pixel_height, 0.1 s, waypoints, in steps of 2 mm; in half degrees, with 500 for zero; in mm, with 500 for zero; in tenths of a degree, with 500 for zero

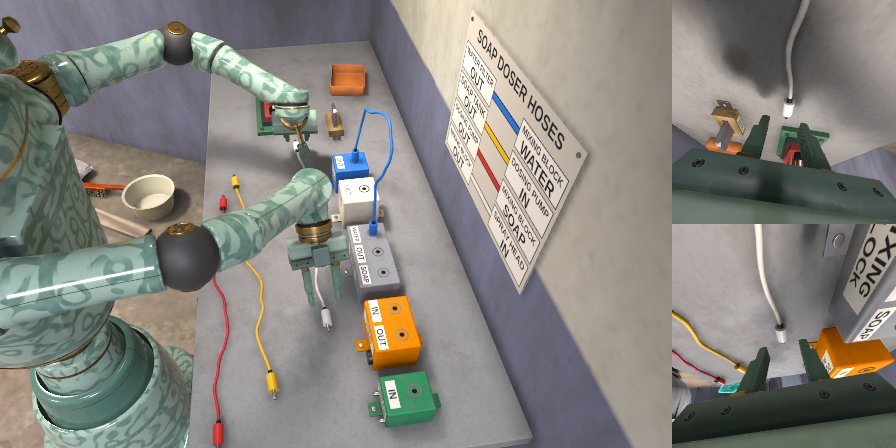R -24 783 538, 13 84 -52, 97 1 26, 42. L -106 780 1052, -3 84 54, -100 0 -6, 40. Base. Camera 1690, 0 73 68, 100 0 0

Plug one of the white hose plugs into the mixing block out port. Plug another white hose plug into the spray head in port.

R325308439501500499495 L296143440500500500497 B500500500
